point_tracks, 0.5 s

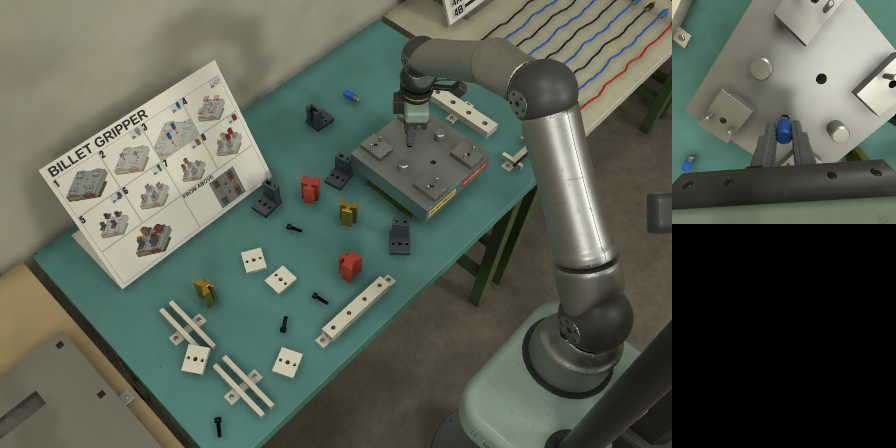R 164 -199 1505, 0 56 83, 0 83 -56, 17. Base. Camera 1251, 0 -57 -82
0: (414.9, 93.6, 1.406)
1: (408.8, 126.5, 1.515)
2: (409.9, 139.0, 1.495)
base: (0.000, 0.000, 0.000)

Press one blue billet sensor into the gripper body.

0: (414.4, 101.5, 1.423)
1: (408.5, 136.1, 1.529)
2: (409.0, 142.9, 1.517)
